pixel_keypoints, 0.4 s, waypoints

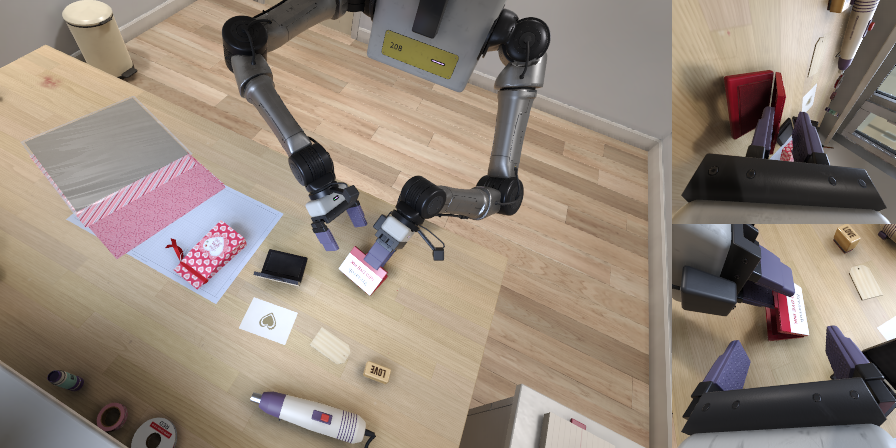R 21 21 823, 44 86 26, -64 50 -58, 94. L 88 81 806, -57 80 18, -35 -4 -94, 26. Base. Camera 778, 10 -55 -83

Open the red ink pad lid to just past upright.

R480425483519477484488515483 L559502458523570458529568460 B500500500
